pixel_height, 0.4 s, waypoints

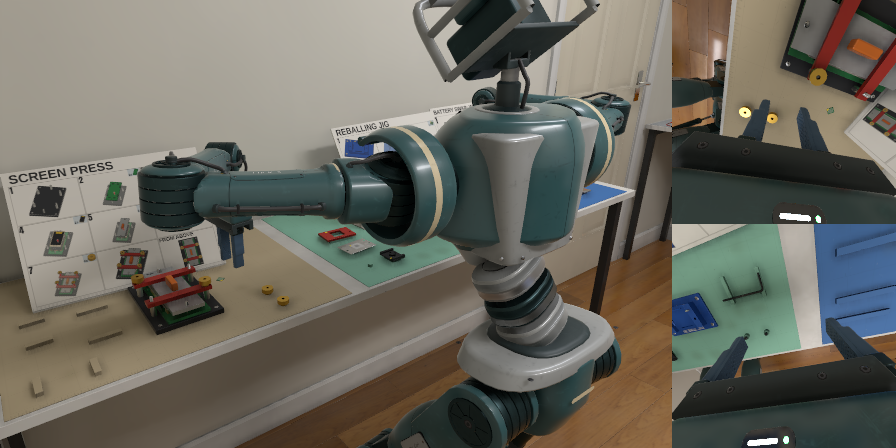R 399 425 1412, 0 100 -1, 82 1 57, 110. L -221 457 958, -1 100 0, -66 0 75, 39. Base. Camera 564, -1 37 93, 100 2 0

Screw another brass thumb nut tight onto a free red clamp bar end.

R478173139 L275260103500433500500 B500500500
